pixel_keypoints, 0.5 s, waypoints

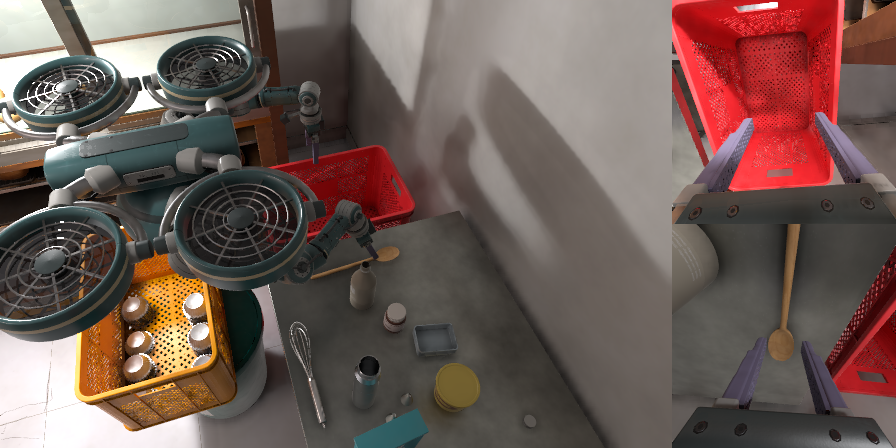R 109 76 1359, 34 47 82, -35 -75 57, 45. L -80 -244 1481, -1 61 80, -29 -76 58, 80. Camera 1192, 1 -61 -80

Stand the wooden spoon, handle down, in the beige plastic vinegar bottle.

R522525531537562529529537529 L474349500
